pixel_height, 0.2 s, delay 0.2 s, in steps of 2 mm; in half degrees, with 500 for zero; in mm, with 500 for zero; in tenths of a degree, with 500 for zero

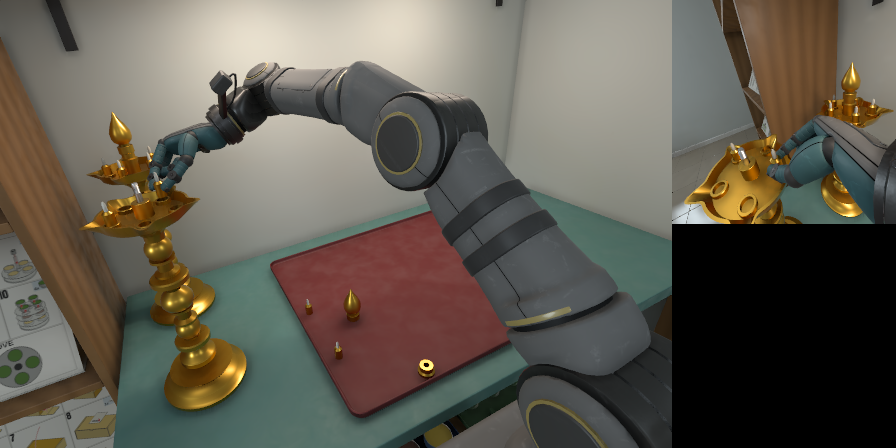R -271 170 491, -32 57 -75, -92 0 39, 4, tips 13 26 104, 13 48 106, 5 37 55. Base. Camera 1378, -5 47 88, 100 10 0

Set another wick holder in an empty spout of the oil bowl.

R158186602500500500496t502507498i501493498m500500499 B500500500
